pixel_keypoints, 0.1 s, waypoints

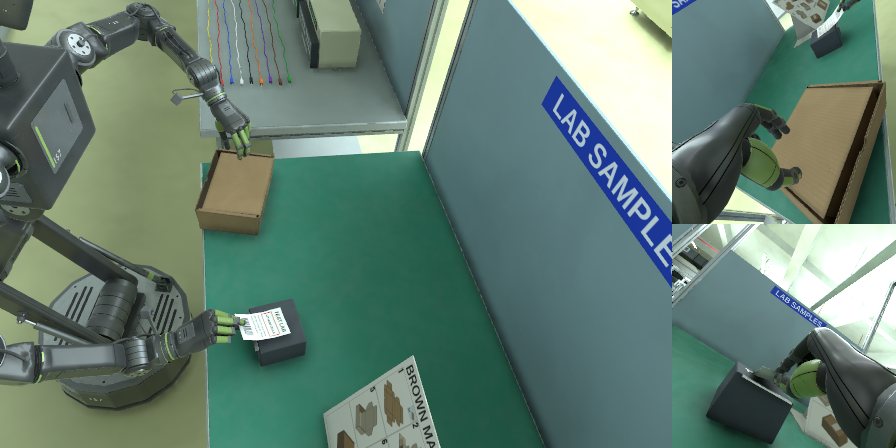R -216 225 1101, 79 12 60, 52 -66 -55, 0, tips 15 40 124, 17 50 125, 6 43 65, -10 41 58, -22 41 53. L -290 -212 1408, 5 73 68, -73 -44 53, 52, tips 15 -13 124, 24 -80 125, 6 -80 125, -10 -41 66, -21 -39 59. Base. Camera 1117, 10 -63 -77

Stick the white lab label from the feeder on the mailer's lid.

R343634461396639464400630464t501508497i501492497m500501498r500501499l501500500 L390333500392383499405394502t500500500i500500500m500500500r500500500l500500500 B501499500
